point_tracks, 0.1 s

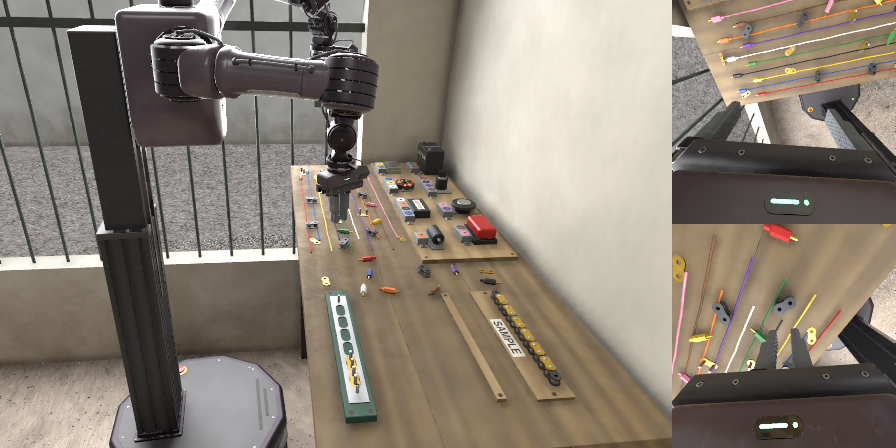R 8 -19 1239, -2 90 43, -77 26 -58, 17. L -42 -372 1469, -3 90 44, -17 43 -89, 110. Base. Camera 596, 2 -90 -44
0: (339.4, 170.0, 1.187)
1: (343.6, 213.6, 1.250)
2: (332.4, 217.2, 1.228)
10: (321.6, 55.4, 1.417)
11: (316.5, 102.3, 1.411)
12: (325.0, 93.5, 1.527)
base: (0.000, 0.000, 0.000)

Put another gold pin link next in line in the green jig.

0: (338.5, 162.2, 1.238)
1: (342.1, 204.1, 1.302)
2: (332.0, 207.8, 1.279)
10: (321.6, 55.3, 1.417)
11: (316.6, 102.2, 1.411)
12: (325.1, 93.4, 1.527)
